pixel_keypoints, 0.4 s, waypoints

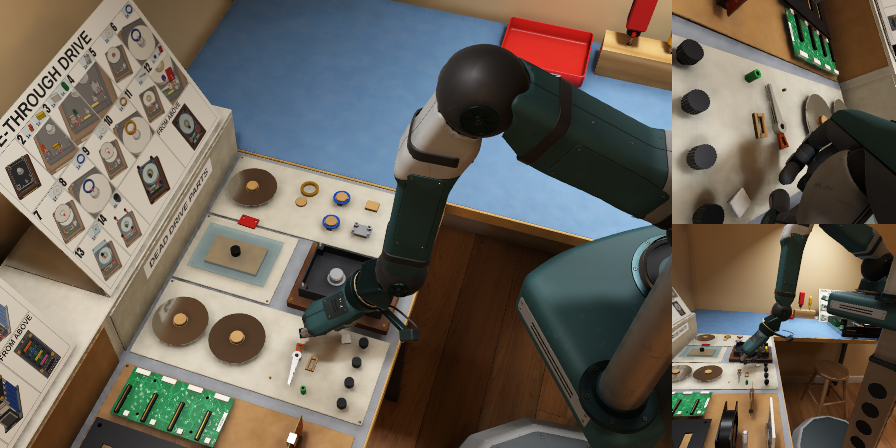R -11 174 1297, 0 32 95, -97 25 -8, 1, tips 17 34 106, 18 58 108, 7 43 74. Base. Camera 1145, 0 -62 -79

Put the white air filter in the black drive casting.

R515644500515656502497664500t500495500i499507500m500500500 B500500500
